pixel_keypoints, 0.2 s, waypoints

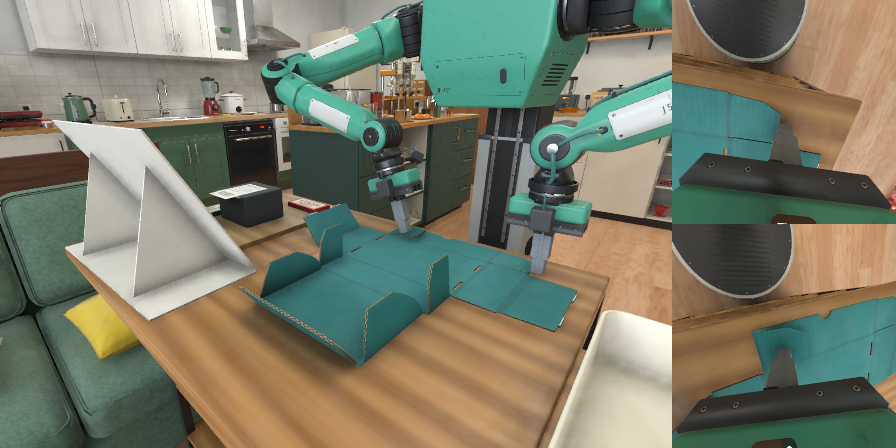R 154 6 794, 26 96 10, 68 -11 -73, 0. L 355 73 621, 3 94 33, 74 20 -65, 0. Base. Camera 303, -2 -94 -35

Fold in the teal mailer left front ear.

R554430503564508503571507503 L709451498704553497689547502 B500500500
